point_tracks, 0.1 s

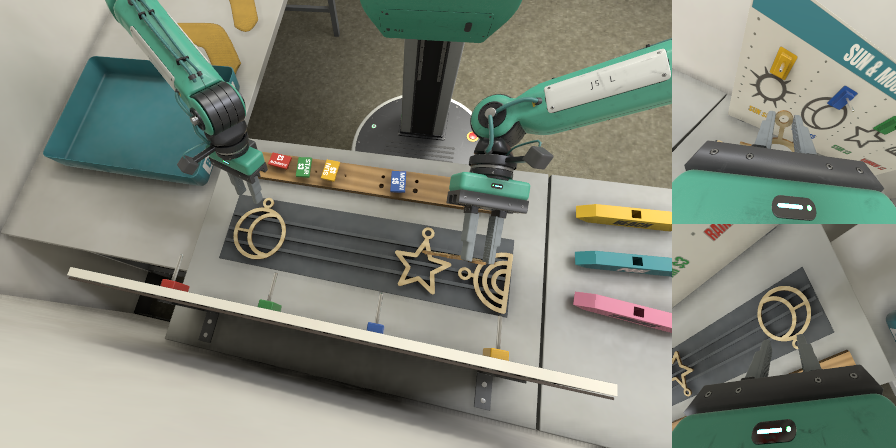R -186 -67 798, 7 62 78, -83 -40 39, 38. L 223 48 585, -15 99 1, -98 -15 -11, 26. Base. Camera 837, -14 -32 -94
0: (231.9, 148.0, 0.704)
1: (257.9, 196.8, 0.786)
2: (238.0, 186.8, 0.809)
10: (489.1, 177.8, 0.584)
11: (463.5, 251.5, 0.582)
12: (490.9, 255.6, 0.587)
base: (0.000, 0.000, 0.000)

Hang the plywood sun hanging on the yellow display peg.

0: (233.9, 153.1, 0.711)
1: (263.0, 194.7, 0.804)
2: (241.2, 186.5, 0.822)
10: (499.5, 182.5, 0.583)
11: (483.2, 257.3, 0.570)
12: (496.1, 259.6, 0.570)
